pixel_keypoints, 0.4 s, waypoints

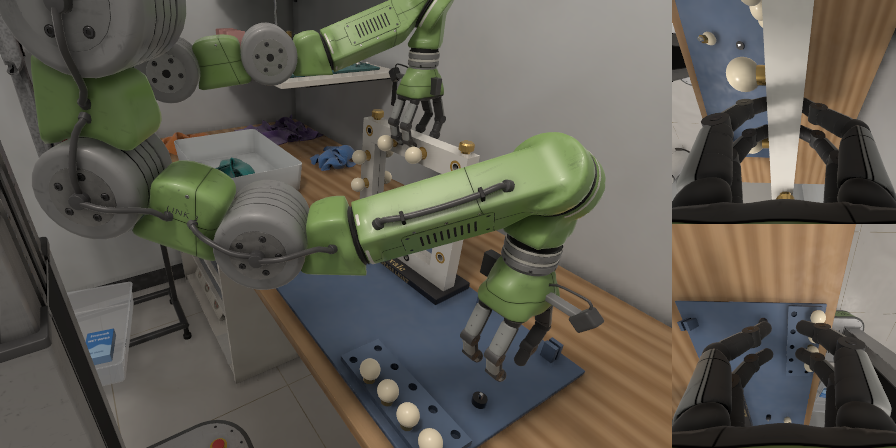R 216 172 550, -2 87 50, -83 26 -49, 27, tips 18 -21 147, 18 22 147, -18 22 147, -18 -22 147. L 170 -180 895, -1 86 51, 83 -28 48, 26, tips 18 21 145, 18 -21 145, -18 -21 145, -18 21 145. Base. Camera 1391, 2 -87 -50

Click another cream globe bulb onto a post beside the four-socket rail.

R646591580627677578617704565t500500500i500499500r500502500 L584299510582381505571385512t500462477i500552462m500551462r500449463 B500500500
